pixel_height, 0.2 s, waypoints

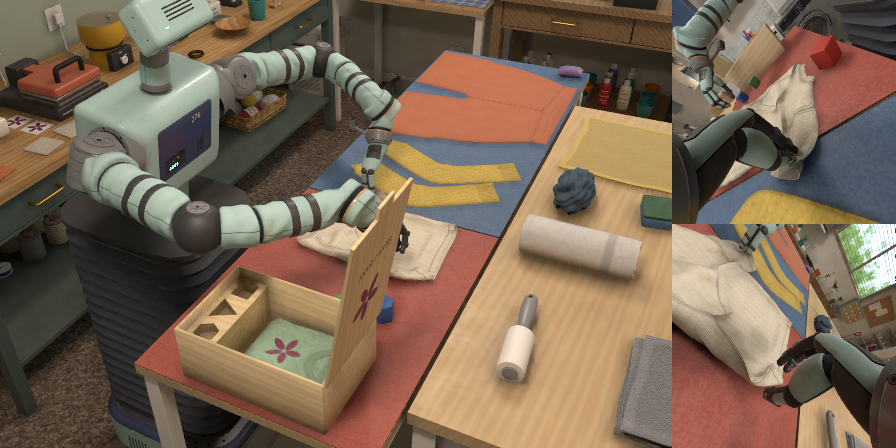R 91 927 1188, 16 98 -9, 65 -4 76, 34, tips 12 16 105, 18 63 106, 4 62 105. L 56 975 1504, -2 100 -6, 22 6 97, 0, tips 10 -35 104, 18 -39 104, 3 -39 106. Base. Camera 1004, -2 58 81, 100 3 0

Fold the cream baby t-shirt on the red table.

R389257060497497502501t500500500i500500500m500500500 L368189029t508466480i495522487m502512492 B500500500
